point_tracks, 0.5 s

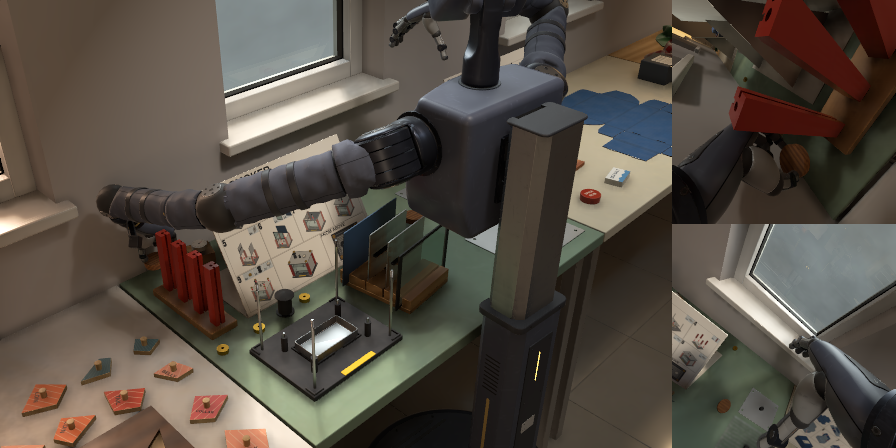R 196 -409 1790, 1 85 53, -75 -34 56, 96, tips 15 -26 114, 21 121 115, 4 121 116, -13 121 112, -29 118 92. L -426 74 1788, -25 67 70, -87 17 -47, 23, tips 15 -20 125, 15 -72 125, 6 -44 64, -10 -41 57, -22 -41 52. Base. Camera 1062, -1 -85 -53
0: (419.8, 0.4, 1.727)
1: (437.4, 56.4, 1.758)
2: (397.7, 46.0, 1.823)
3: (0.015, -0.026, 0.114)
4: (0.021, 0.121, 0.115)
5: (0.004, 0.121, 0.116)
6: (-0.013, 0.121, 0.112)
7: (-0.029, 0.118, 0.092)
10: (159.8, 220.4, 1.704)
11: (146.8, 255.9, 1.778)
12: (164.4, 252.4, 1.798)
13: (0.015, -0.020, 0.125)
14: (0.015, -0.072, 0.125)
15: (0.006, -0.044, 0.064)
16: (-0.010, -0.041, 0.057)
17: (-0.022, -0.041, 0.052)
base: (0.000, 0.000, 0.000)

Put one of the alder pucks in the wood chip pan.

0: (419.9, 0.4, 1.727)
1: (437.5, 56.4, 1.758)
2: (397.8, 46.0, 1.823)
3: (0.015, -0.027, 0.114)
5: (0.004, 0.122, 0.116)
6: (-0.013, 0.122, 0.113)
7: (-0.028, 0.117, 0.093)
10: (145.9, 198.9, 1.652)
11: (136.3, 236.1, 1.729)
12: (148.7, 234.2, 1.742)
13: (0.015, -0.024, 0.124)
14: (0.016, -0.069, 0.124)
15: (0.006, -0.044, 0.067)
16: (-0.010, -0.042, 0.059)
17: (-0.021, -0.041, 0.053)
